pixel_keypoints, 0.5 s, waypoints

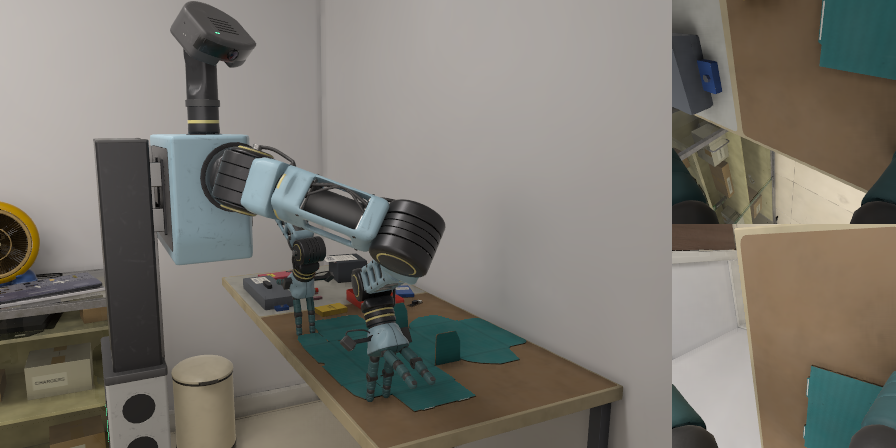R 118 321 1035, 22 92 -32, -35 38 86, 112, tips 19 -95 112, 19 91 116, -19 91 116, -19 -94 113. L -114 235 1536, -21 76 61, 36 64 -68, 112, tips 19 91 116, 19 -95 113, -19 -95 113, -19 91 116. Base. Camera 541, -1 -98 -17

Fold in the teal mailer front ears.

R556673467581781495546758502t500500501i500508492m500507493r500500499 L461576524466652498450616511t500507493i500500500m500500500r500508492 B500500500
